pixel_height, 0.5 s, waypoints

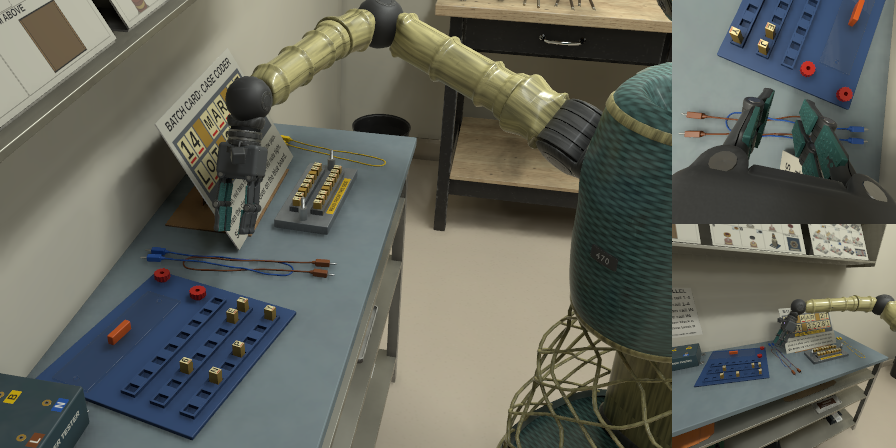R -182 831 1351, -11 87 -48, -95 5 31, 36. Base. Camera 939, 0 52 85, 100 -1 0

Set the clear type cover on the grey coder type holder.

R155269102546509487500 B500500500
